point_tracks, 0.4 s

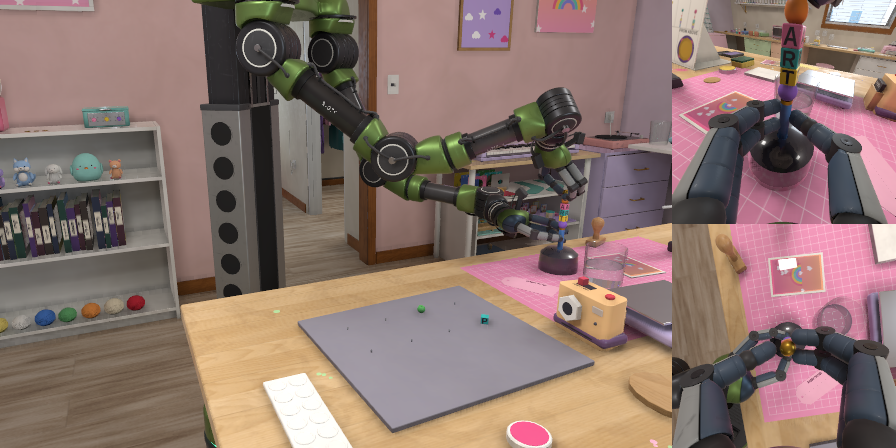R 532 -65 1224, 45 81 37, 29 26 -92, 15, tips 0 -16 130, 12 16 131, -12 15 131. L 526 28 1252, 71 32 -63, -70 21 -69, 7, tips 0 13 145, 12 -11 146, -12 -10 146. Base. Camera 467, -2 -96 -28
0: (549.4, 150.3, 1.180)
1: (560.0, 193.5, 1.240)
2: (570.3, 196.6, 1.209)
3: (0.000, -0.016, 0.130)
4: (0.012, 0.016, 0.131)
5: (-0.012, 0.015, 0.131)
10: (510.7, 219.0, 1.327)
11: (555.1, 236.2, 1.243)
12: (559.7, 233.6, 1.261)
13: (0.000, 0.013, 0.145)
14: (0.012, -0.011, 0.146)
15: (-0.012, -0.010, 0.146)
base: (0.000, 0.000, 0.000)

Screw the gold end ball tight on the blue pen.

0: (547.6, 149.7, 1.193)
1: (564.1, 194.4, 1.236)
2: (568.9, 196.9, 1.211)
3: (0.000, -0.012, 0.129)
4: (0.012, 0.012, 0.130)
5: (-0.012, 0.012, 0.130)
10: (510.8, 219.0, 1.327)
11: (555.8, 235.8, 1.245)
12: (559.2, 233.9, 1.259)
13: (0.000, 0.004, 0.142)
14: (0.012, -0.004, 0.144)
15: (-0.012, 0.000, 0.142)
